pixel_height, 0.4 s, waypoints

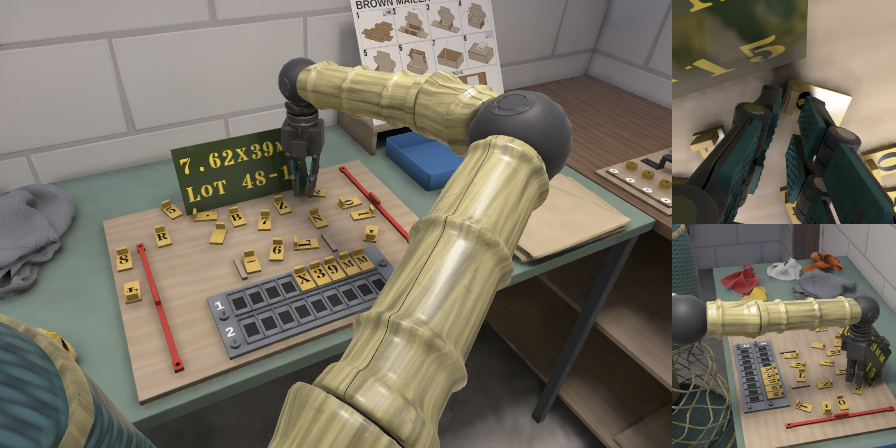R -55 585 898, 1 100 0, 99 -1 -13, 16. Base. Camera 632, 1 61 79, 100 -2 0

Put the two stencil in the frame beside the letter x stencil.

R304186039500501500500 B500500500
